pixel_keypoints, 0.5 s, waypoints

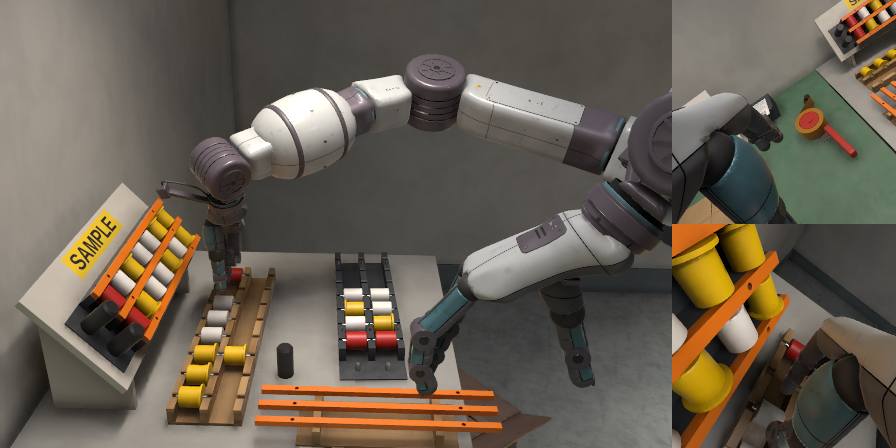R -214 105 1314, 0 98 17, 2 -17 98, 20, tips 21 30 153, 22 87 155, 8 54 93. L 156 134 641, 0 91 42, 100 2 -4, 119, tips 22 14 152, 30 -130 154, 6 -130 154. Base. Camera 726, 0 -91 -42

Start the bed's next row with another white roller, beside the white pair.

R387507504386603506389596502t500501500i500500500m500500499 L680542500 B500500500
